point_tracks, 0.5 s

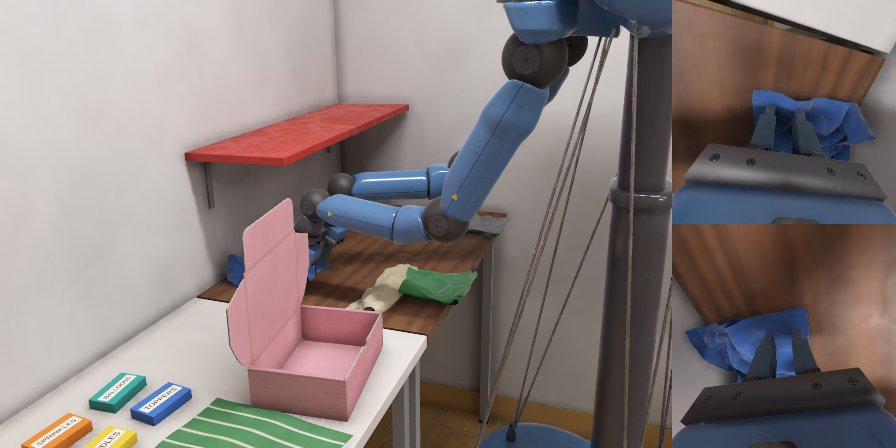R -52 91 1723, -30 81 50, 78 51 -36, 25. L -120 141 1577, -33 83 45, -84 -47 26, 26. Base. Camera 642, -5 -95 -31
0: (328.9, 220.2, 1.663)
1: (309.4, 252.0, 1.731)
2: (322.3, 260.8, 1.715)
10: (301.4, 240.2, 1.523)
11: (279.2, 275.4, 1.583)
12: (294.5, 284.5, 1.571)
base: (0.000, 0.000, 0.000)

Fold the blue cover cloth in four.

0: (328.0, 224.5, 1.667)
1: (308.9, 255.9, 1.736)
2: (321.6, 264.7, 1.719)
10: (301.1, 244.4, 1.527)
11: (278.9, 279.3, 1.587)
12: (294.2, 288.5, 1.575)
